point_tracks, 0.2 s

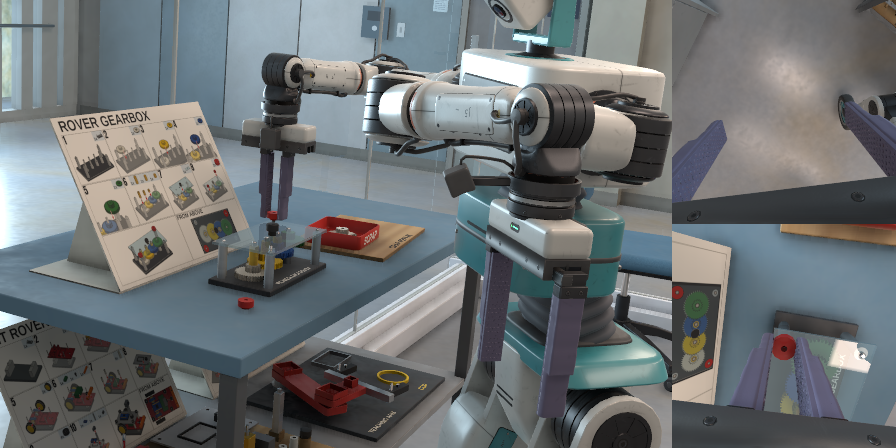R -114 -23 1801, -8 97 23, 92 16 -36, 23. L 182 150 972, -8 97 23, -26 -25 93, 128. Base. Camera 1351, 8 -97 -23
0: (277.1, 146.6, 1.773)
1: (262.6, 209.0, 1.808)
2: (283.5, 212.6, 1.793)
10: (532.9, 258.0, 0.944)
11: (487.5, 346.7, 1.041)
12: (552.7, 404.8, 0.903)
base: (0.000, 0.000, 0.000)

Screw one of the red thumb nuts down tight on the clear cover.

0: (277.1, 147.1, 1.773)
1: (269.9, 210.1, 1.808)
2: (276.1, 212.5, 1.793)
10: (532.8, 257.7, 0.945)
11: (487.5, 346.5, 1.042)
12: (552.7, 404.5, 0.903)
